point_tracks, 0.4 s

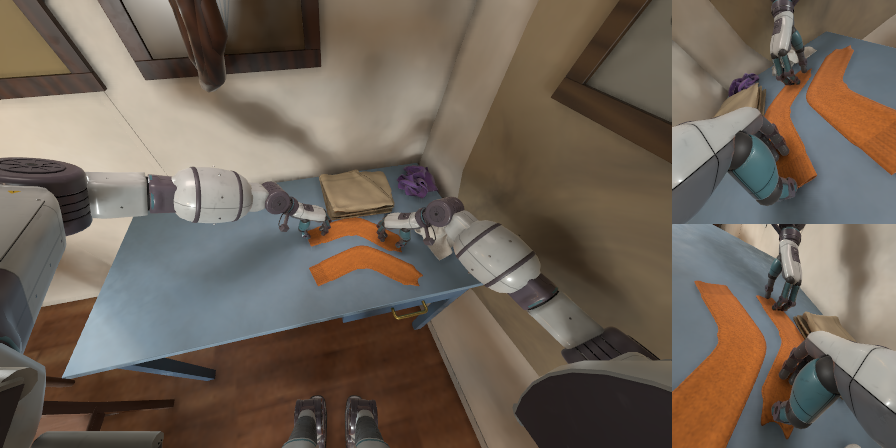R 213 63 865, 0 62 79, -84 -43 34, 40, tips 21 28 153, 30 88 155, 6 88 154. L -81 36 886, 0 62 79, -92 30 -24, 40, tips 21 -27 153, 30 -88 154, 6 -88 154. Base. Head 0 52. Camera 1542, 0 -62 -79
0: (396.9, 219.9, 0.771)
1: (397.2, 243.0, 0.855)
2: (383.0, 235.9, 0.875)
3: (0.021, 0.028, 0.153)
4: (0.030, 0.088, 0.155)
5: (0.006, 0.088, 0.154)
10: (312.3, 212.1, 0.792)
11: (307.3, 234.4, 0.879)
12: (321.7, 229.6, 0.894)
13: (0.021, -0.027, 0.153)
14: (0.030, -0.088, 0.154)
15: (0.006, -0.088, 0.154)
base: (0.000, 0.000, 0.000)
head: (0.001, 0.909)

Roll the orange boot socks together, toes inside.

0: (396.1, 219.7, 0.774)
1: (392.9, 241.0, 0.863)
2: (385.8, 237.5, 0.873)
3: (0.023, 0.053, 0.147)
4: (0.030, 0.072, 0.151)
5: (0.006, 0.081, 0.152)
10: (313.0, 212.3, 0.794)
11: (312.1, 233.2, 0.885)
12: (318.2, 231.1, 0.892)
13: (0.023, -0.055, 0.146)
14: (0.030, -0.071, 0.150)
15: (0.006, -0.079, 0.151)
head: (0.003, 0.909)
